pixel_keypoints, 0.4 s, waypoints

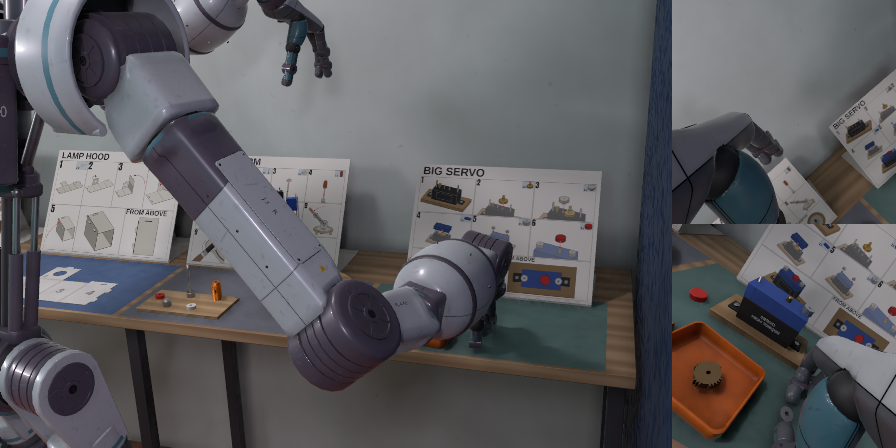R 286 234 1527, 3 95 30, 32 -30 90, 13, tips 24 35 133, 26 82 135, 9 54 93. L -63 -320 1624, 5 95 31, -52 29 -80, 119, tips 21 14 152, 30 -130 154, 6 -130 154. Base. Camera 704, -5 -95 -31

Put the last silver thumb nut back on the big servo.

R642592501639681499642669503i500500500m500500499 L465189500450282500486270500 B500500500
